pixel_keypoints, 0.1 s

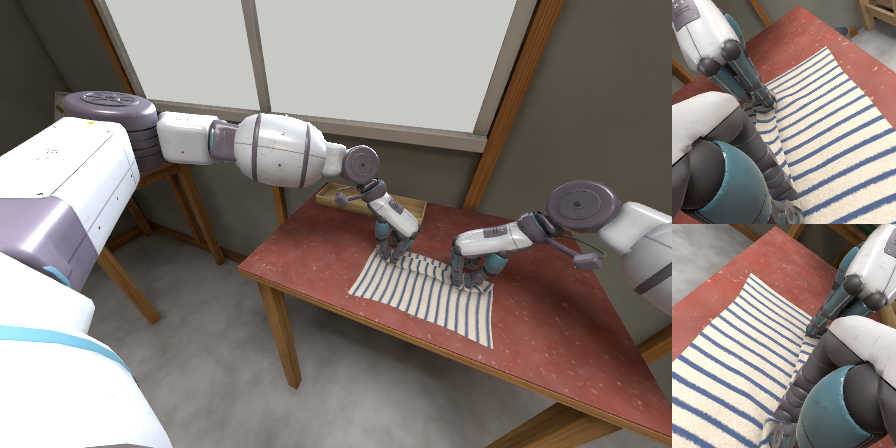R 299 132 549, 0 80 60, -90 -26 35, 0, tips 21 49 152, 25 67 156, 9 55 79. L 147 83 614, 0 81 59, -92 -23 32, 0, tips 19 -46 154, 26 -65 155, 9 -56 79. Base. Camera 1313, 0 -80 -60

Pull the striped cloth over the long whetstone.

R646526496636589488617579502t501476501i497523499m500499513 L561490496546543501561550492t502521499i496475500m500502508 B500500500
